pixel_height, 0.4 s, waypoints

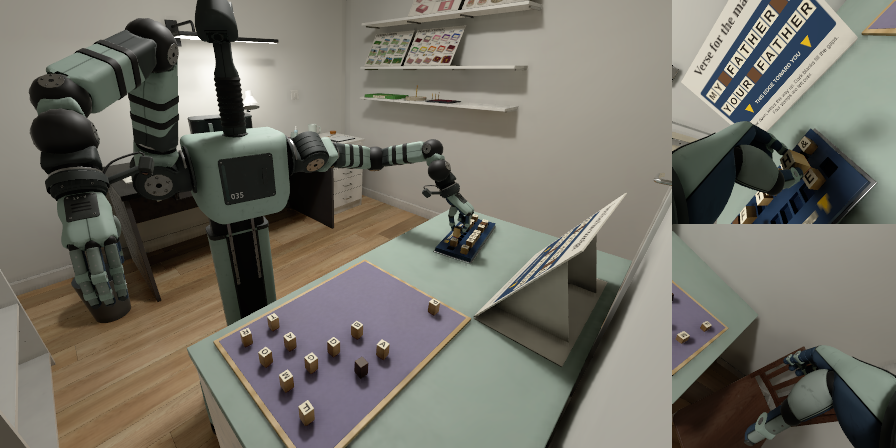R -306 257 357, 0 100 0, 52 0 -86, 81, tips 13 -10 103, 18 89 104, 3 90 105, -11 90 102. L 394 475 902, -1 100 0, -77 -1 63, 7, tips 13 -26 104, 14 -53 105, 5 -38 52, -8 -36 47. Base. Camera 561, 0 45 89, 100 1 0

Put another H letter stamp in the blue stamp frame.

R117275303500500500500 L457230063500500500493t502485495i502515495m500500501r500500500 B500500500
